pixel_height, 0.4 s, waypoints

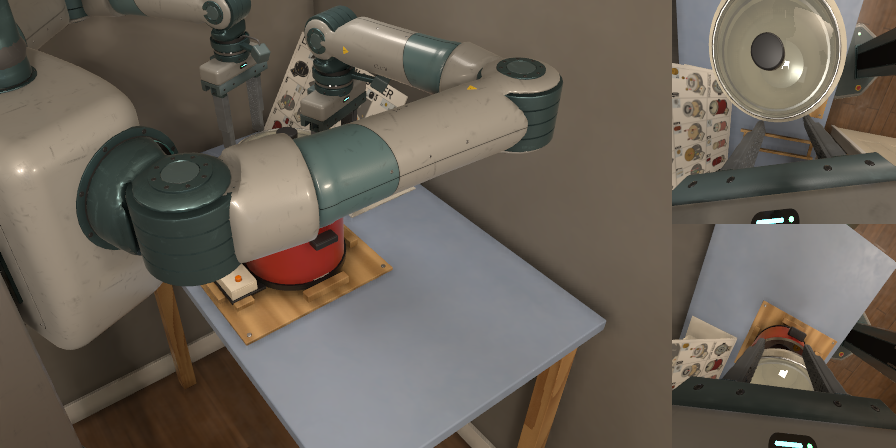R -15 687 975, -1 100 -1, -57 -1 -82, 70. L -194 688 1106, 2 100 0, -58 1 -81, 71. Base. Camera 961, -1 64 77, 100 2 0

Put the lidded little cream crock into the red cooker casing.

R327197209504502505499 L249164207496500496499 B500500500
